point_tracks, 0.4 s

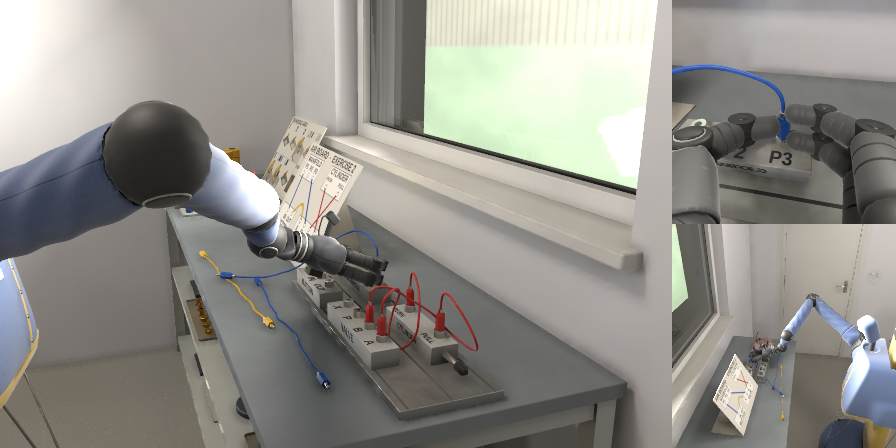R 85 91 1366, 82 24 52, 45 29 -85, 4, tips 0 -15 160, 15 10 162, -15 13 161. Base. Camera 538, -1 -96 -27
0: (328.2, 253.7, 1.304)
1: (372.4, 264.2, 1.376)
2: (378.2, 268.1, 1.356)
3: (0.000, -0.015, 0.160)
4: (0.015, 0.010, 0.162)
5: (-0.015, 0.013, 0.161)
base: (0.000, 0.000, 0.000)

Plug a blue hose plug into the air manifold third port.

0: (328.5, 252.1, 1.304)
1: (373.2, 263.0, 1.374)
2: (378.0, 266.2, 1.357)
3: (0.000, -0.011, 0.156)
4: (0.015, 0.010, 0.158)
5: (-0.015, 0.010, 0.158)
